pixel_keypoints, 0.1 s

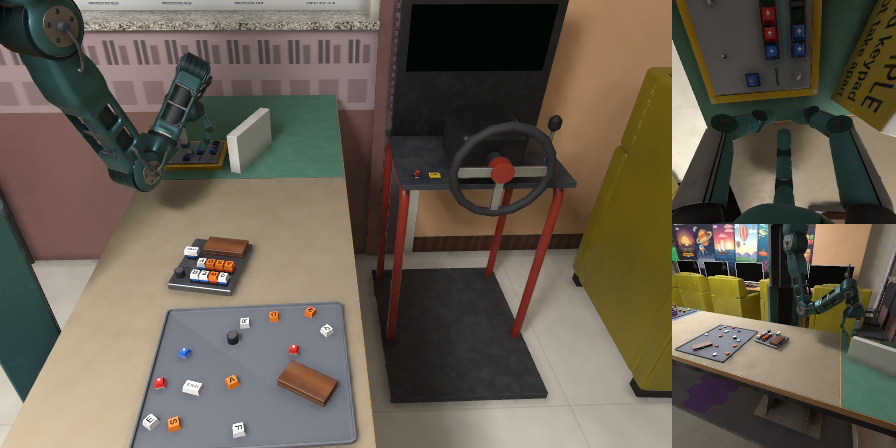R -377 -203 1335, 5 74 67, 85 32 -41, 21, tips 0 -20 152, 16 9 152, -16 9 153. Base. Camera 1495, 1 -81 -58

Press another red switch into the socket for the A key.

R349343455359397465371405459t500499500i501501500m498502501 B500500500
